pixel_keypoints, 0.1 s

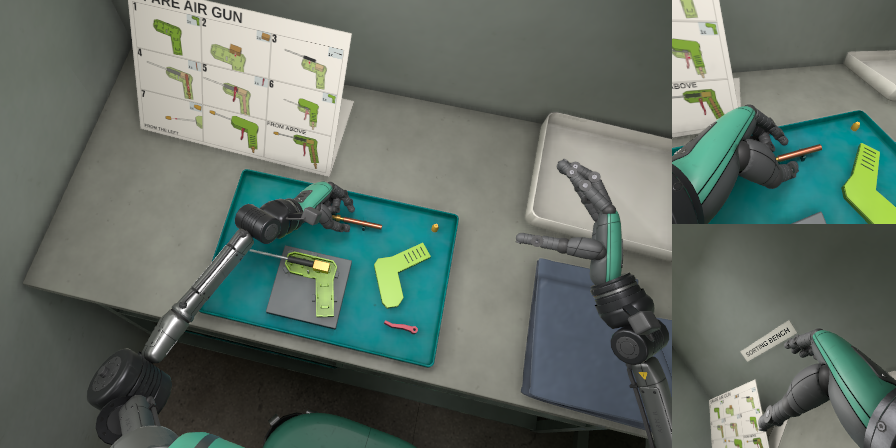R 298 -29 792, -82 -48 31, 49 -87 -7, 96, tips 15 -12 123, 21 106 124, 4 106 125, -13 107 122, -28 104 102. L 23 -14 1118, 63 42 66, -24 91 -35, 15, tips 15 -25 125, 15 -68 126, 6 -43 74, -10 -40 66, -21 -39 59. Camera 1087, 0 -37 -93

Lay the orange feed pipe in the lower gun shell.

R789530500 L476448516512503514517475515t500500500i501500500m500500500r500500500l500500500
